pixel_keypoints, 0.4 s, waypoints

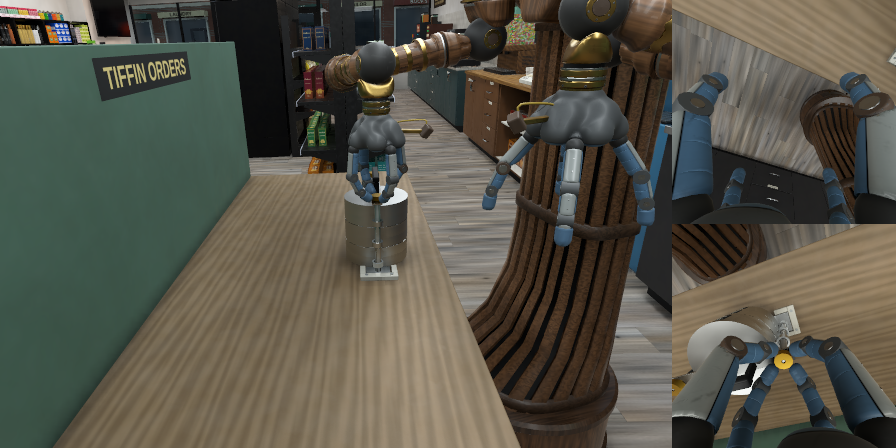R 95 -72 1039, 5 93 37, -90 20 -39, 30, tips 0 -25 178, 25 -1 178, 1 24 178, -25 0 178. L 356 -26 708, 5 92 38, -91 -12 40, 195, tips 0 110 179, 110 0 179, 0 -110 179, -110 0 179. Base. Camera 537, -5 -93 -38

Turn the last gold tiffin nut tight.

R539344483555420490524428477t500483500i517501500m499517500r483500500 L735360500 B500500500
